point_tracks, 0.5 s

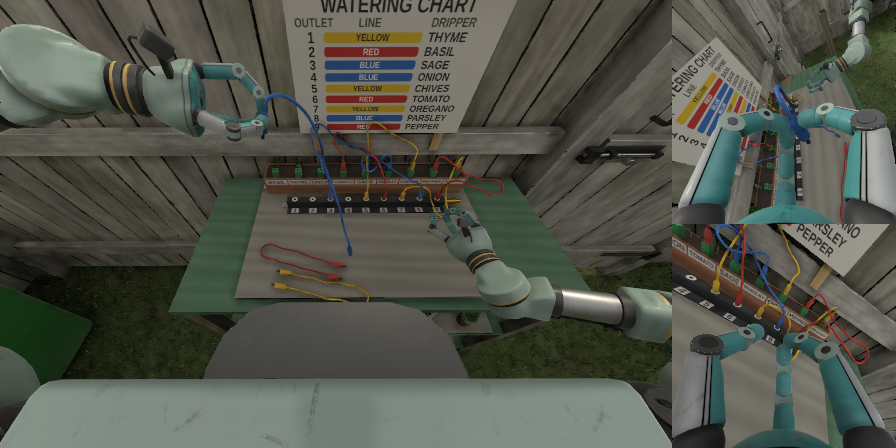R 299 -21 606, -10 -64 76, 99 -8 6, 17, tips 0 -34 147, 8 3 147, -7 3 146. L -106 -172 349, 93 0 36, 22 80 -56, 7, tips 0 25 131, 5 1 132, -5 1 132. Base. Head 0 53. Camera 633, 0 -60 -80
0: (470.4, 247.1, 0.514)
1: (438.9, 215.8, 0.605)
2: (452.2, 214.7, 0.607)
3: (0.000, -0.034, 0.147)
4: (0.008, 0.003, 0.147)
5: (-0.007, 0.003, 0.146)
10: (175.2, 96.7, 0.306)
11: (267.1, 117.1, 0.342)
12: (266.4, 107.9, 0.357)
13: (0.000, 0.025, 0.131)
14: (0.005, 0.001, 0.132)
15: (-0.005, 0.001, 0.132)
base: (0.000, 0.000, 0.000)
head: (-0.002, 0.921)

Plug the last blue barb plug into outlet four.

0: (470.5, 247.1, 0.514)
1: (439.0, 215.7, 0.605)
2: (452.1, 214.7, 0.607)
3: (0.000, -0.035, 0.146)
4: (0.007, 0.004, 0.147)
5: (-0.005, 0.003, 0.145)
10: (161.2, 70.5, 0.281)
11: (262.0, 97.1, 0.314)
12: (261.2, 85.0, 0.335)
13: (0.000, 0.017, 0.127)
14: (-0.015, 0.008, 0.114)
15: (0.014, 0.009, 0.115)
head: (0.000, 0.920)
